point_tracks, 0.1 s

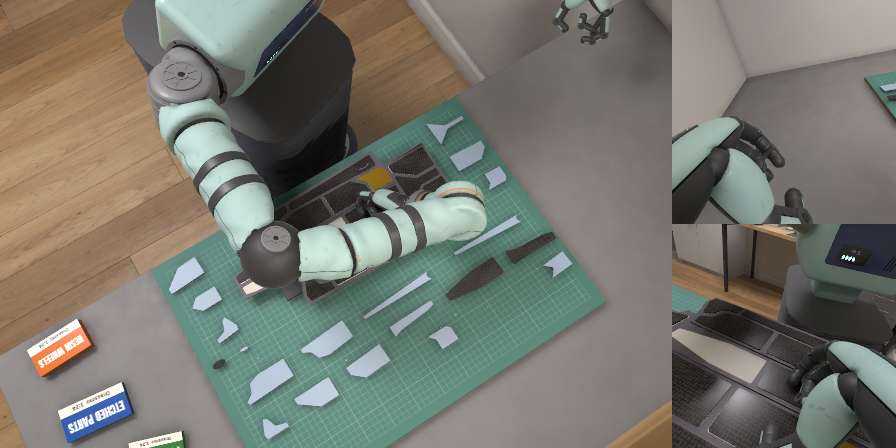R 57 5 1009, -38 56 74, -52 -79 33, 26, tips 13 13 90, 14 66 91, 5 37 62. L 418 -329 1010, -27 64 72, -85 -51 14, 15, tips 14 -20 90, 14 -59 92, 6 -37 62. Base. Camera 1016, 0 -27 -96
0: (398.8, 184.8, 0.920)
1: (374.3, 236.2, 1.001)
2: (360.3, 215.6, 1.016)
3: (0.013, 0.013, 0.090)
4: (0.014, 0.066, 0.091)
5: (0.005, 0.037, 0.062)
10: (612.8, -28.0, 0.924)
11: (562.1, 32.4, 1.012)
12: (579.9, 41.6, 1.007)
13: (0.014, -0.020, 0.090)
14: (0.014, -0.059, 0.092)
15: (0.006, -0.037, 0.062)
base: (0.000, 0.000, 0.000)

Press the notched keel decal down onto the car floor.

0: (400.6, 181.2, 0.903)
1: (377.3, 234.6, 0.984)
2: (362.1, 213.8, 0.999)
4: (0.013, 0.067, 0.093)
10: (613.4, -27.5, 0.923)
11: (562.5, 32.8, 1.012)
12: (580.4, 42.0, 1.007)
14: (0.014, -0.058, 0.092)
